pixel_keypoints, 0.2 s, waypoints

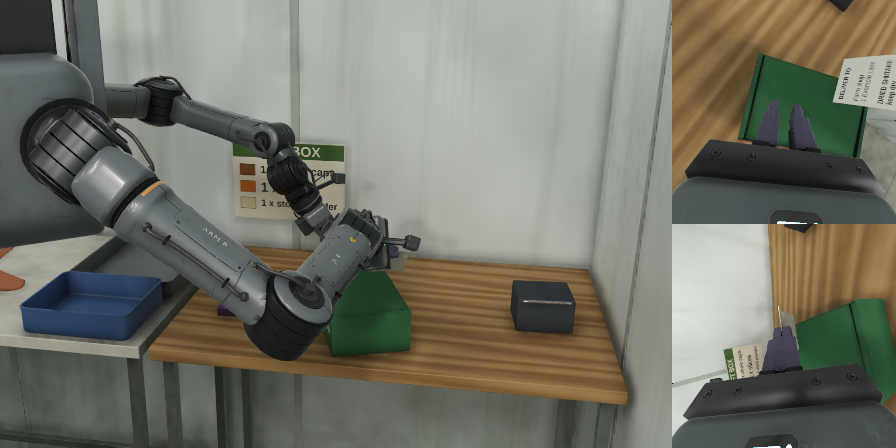R 107 56 1576, 39 20 90, 5 97 -23, 0. L 12 57 1730, 55 77 32, 24 23 -94, 19. Base. Camera 766, 1 -95 -32

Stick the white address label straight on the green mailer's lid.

R515523522534532521535543523 L485469508518534510513525509 B500500500
